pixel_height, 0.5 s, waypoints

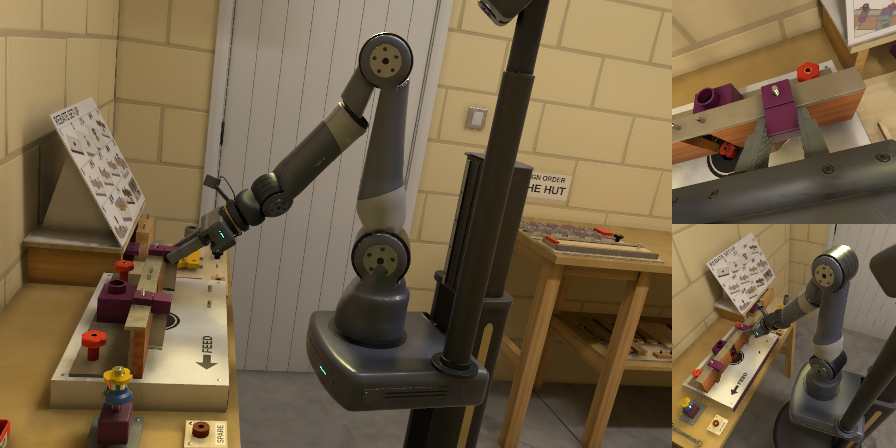R -261 410 1130, -78 61 -15, -19 0 98, 31. Base. Camera 542, 4 26 96, 99 -15 0

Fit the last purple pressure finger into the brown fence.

R173254129500500500513
